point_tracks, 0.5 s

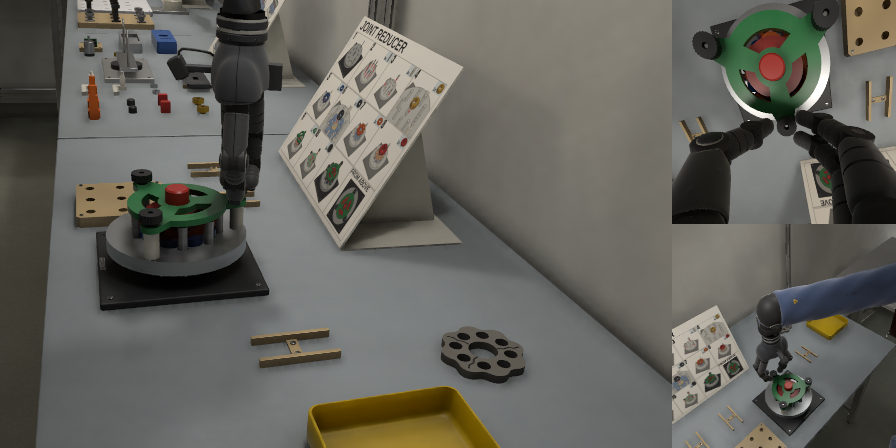R -126 -55 911, -8 91 41, -3 -41 91, 26, tips 0 -25 176, 15 24 178, -15 24 177. Base. Camera 450, 8 -91 -41
0: (239.4, 87.1, 0.862)
1: (234.9, 186.4, 0.890)
2: (238.3, 173.4, 0.932)
3: (0.000, -0.025, 0.176)
4: (0.015, 0.024, 0.178)
5: (-0.015, 0.024, 0.177)
base: (0.000, 0.000, 0.000)

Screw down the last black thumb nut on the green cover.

0: (240.9, 86.8, 0.863)
1: (252.7, 184.1, 0.901)
2: (224.7, 174.8, 0.923)
4: (0.015, 0.023, 0.178)
